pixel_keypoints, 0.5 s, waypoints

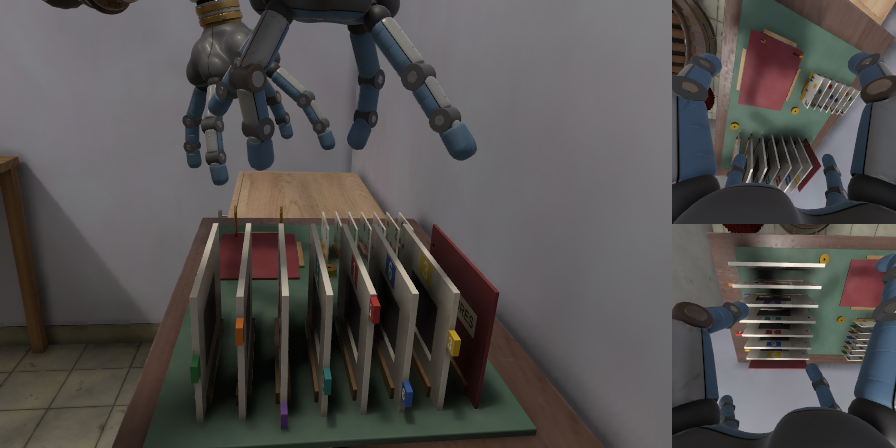R -17 -82 472, -5 94 34, 60 -24 76, 124, tips 0 -77 179, 146 0 158, 0 67 179, -146 0 157. L -119 -111 732, 21 91 36, 29 -41 86, 195, tips 0 116 175, 114 0 176, 0 -113 176, -113 0 176. Base. Camera 1217, 5 -94 -34

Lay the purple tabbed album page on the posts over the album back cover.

R470181488418388553510378435t500520500i500500500m500476500r500500500 L399268500t500502499i504500498m500496498r496500498 B500500500
